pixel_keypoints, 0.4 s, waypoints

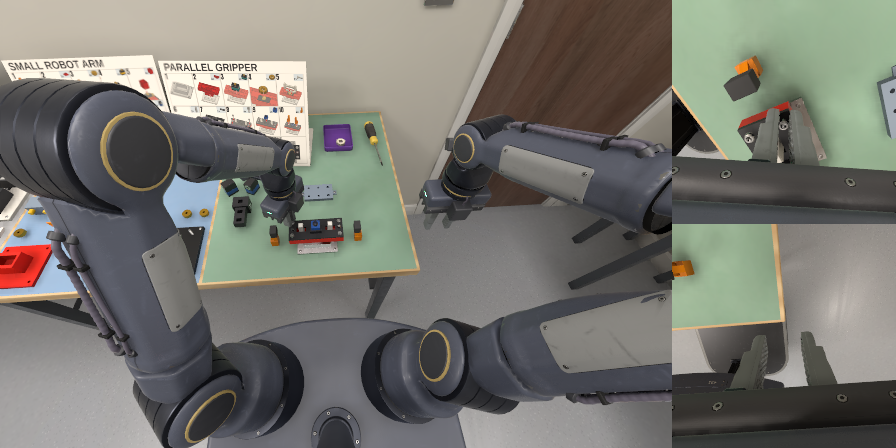R 221 -3 588, 0 52 85, 100 -6 4, 32. L -121 -12 702, 0 53 85, 42 -77 48, 9. Base. Head -4 58. Camera 670, 0 -53 -85

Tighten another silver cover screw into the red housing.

R621444500588497500611495500 L447447503459490495451492510
